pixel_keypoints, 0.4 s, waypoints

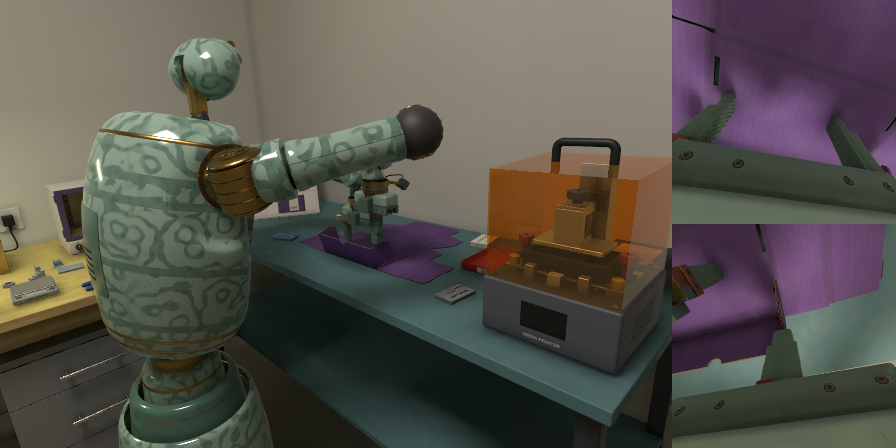R 104 38 1086, 5 97 26, 64 17 -75, 0. L 81 65 1248, 8 95 30, 70 16 -70, 107. Base. Camera 435, -7 -96 -28

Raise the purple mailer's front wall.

R545459517544524521551527516 L524480502544546500510532505 B500500500
